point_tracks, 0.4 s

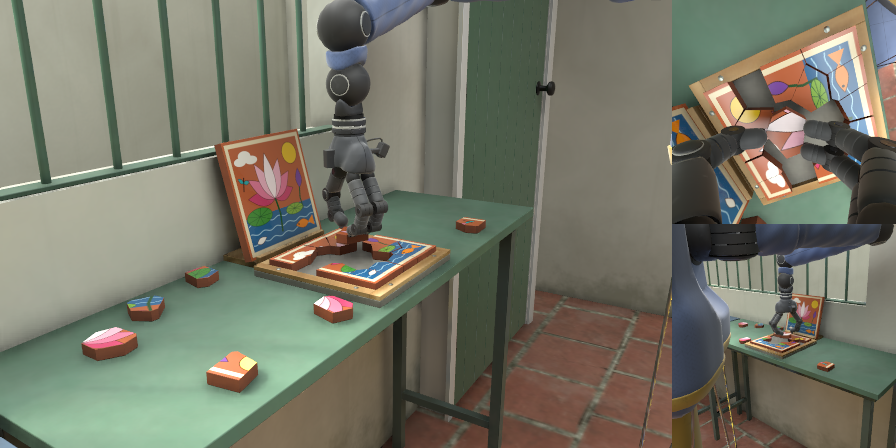R 27 10 1107, 2 96 28, 49 23 -84, 40, tips 0 -31 159, 15 32 160, -15 31 160. Base. Camera 1189, -2 -96 -28
0: (348.6, 164.6, 1.074)
1: (341.5, 224.8, 1.133)
2: (358.2, 232.6, 1.082)
3: (0.000, -0.031, 0.159)
4: (0.015, 0.032, 0.160)
5: (-0.015, 0.031, 0.160)
base: (0.000, 0.000, 0.000)

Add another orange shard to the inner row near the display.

0: (323.7, 170.4, 1.058)
1: (318.1, 232.4, 1.109)
2: (332.6, 238.0, 1.073)
3: (0.000, -0.022, 0.155)
4: (0.015, 0.025, 0.157)
5: (-0.015, 0.025, 0.157)
